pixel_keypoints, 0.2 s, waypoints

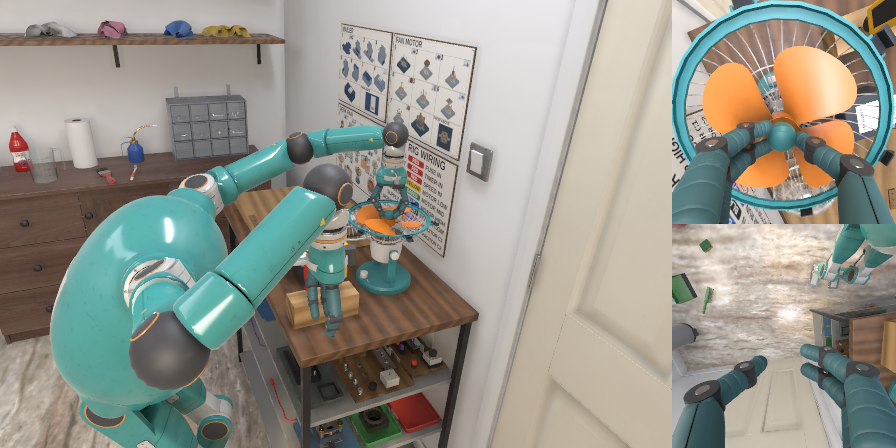R -17 158 783, -2 90 44, -28 -43 86, 36, tips 0 -27 145, 12 26 147, -12 26 146. L 155 -36 1394, -3 89 45, -100 -2 -3, 22, tips 0 19 145, 12 -20 147, -12 -19 146. Base. Camera 821, 3 -90 -44

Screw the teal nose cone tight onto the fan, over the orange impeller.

R489548499493655500485625500t500500500i500500499m500500500 L554424499547480501556482498t500487495i500511497m500509497 B500500500
